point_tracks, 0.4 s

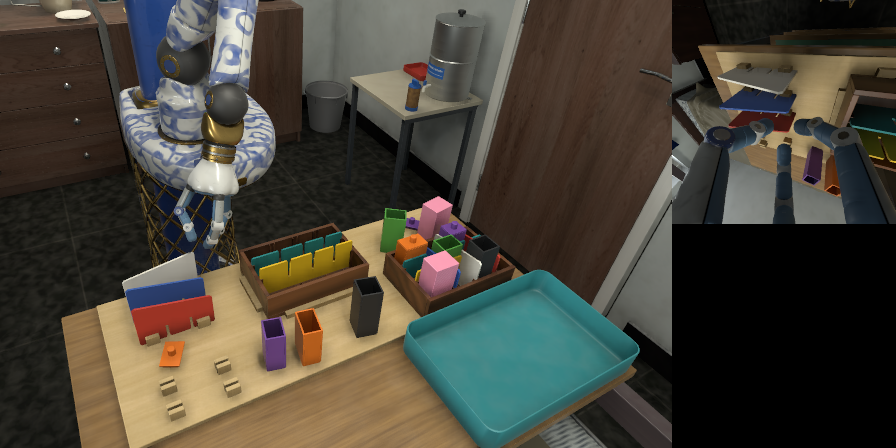R -248 24 939, -22 94 25, 97 20 10, 28, tips 0 -22 147, 18 11 146, -19 11 147. Base. Camera 758, 6 -79 -61
0: (213.9, 174.2, 0.909)
1: (191.0, 233.2, 0.936)
2: (216.4, 238.3, 0.941)
3: (0.000, -0.022, 0.147)
4: (0.018, 0.011, 0.146)
5: (-0.019, 0.011, 0.147)
base: (0.000, 0.000, 0.000)

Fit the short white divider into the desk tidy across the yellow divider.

0: (177.5, 177.5, 0.905)
1: (165.7, 237.3, 0.946)
2: (183.1, 243.8, 0.922)
4: (0.019, 0.011, 0.146)
5: (-0.020, 0.011, 0.147)
